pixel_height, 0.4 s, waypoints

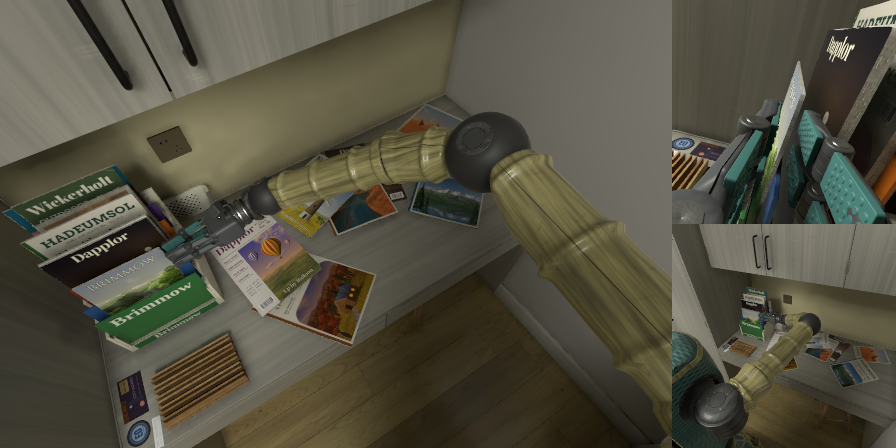R -396 660 387, -84 10 -54, -54 4 84, 18. Base. Camera 909, -6 83 56, 100 7 0

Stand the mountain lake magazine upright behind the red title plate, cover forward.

R208234248512500480537
